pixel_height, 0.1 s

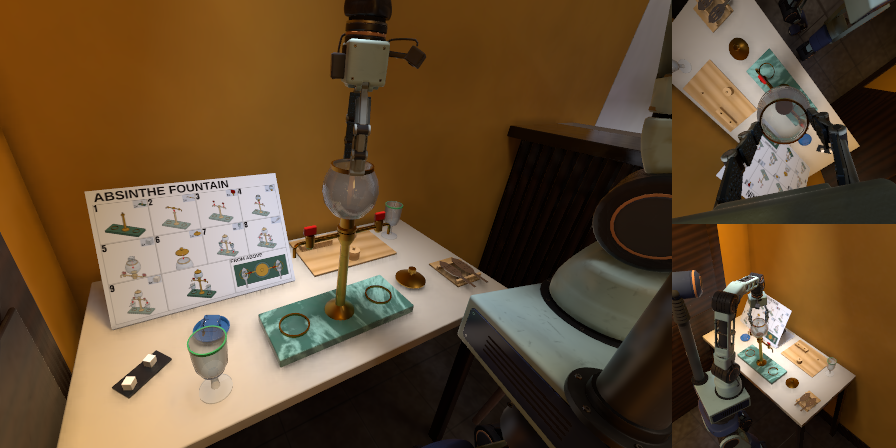R 42 145 548, -1 100 0, 8 0 -100, 79. Base. Camera 535, 3 46 89, 100 -6 0

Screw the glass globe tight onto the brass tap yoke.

R352157390499542500490
